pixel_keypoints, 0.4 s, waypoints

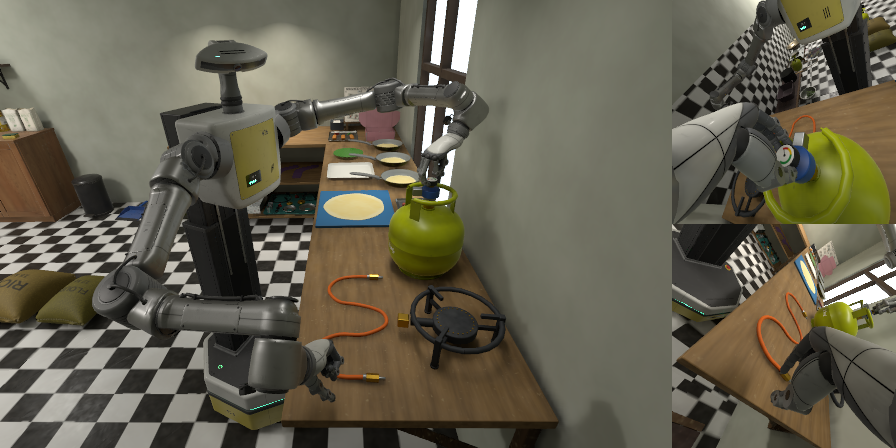R -11 340 712, 43 81 40, 11 -49 87, 17, tips 15 27 134, 16 74 136, 7 47 80, -11 44 71. L 301 -138 1059, 2 88 48, 88 -24 41, 29, tips 15 -27 134, 26 -73 135, 7 -73 135, -11 -47 60. Base. Camera 732, -3 -87 -49

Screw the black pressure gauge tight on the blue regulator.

R468682500493748504495729496t500500500i499500500m500500500r500500500 L599377498601430501587435498t500501500i500499500m500499500r500501500 B500500500
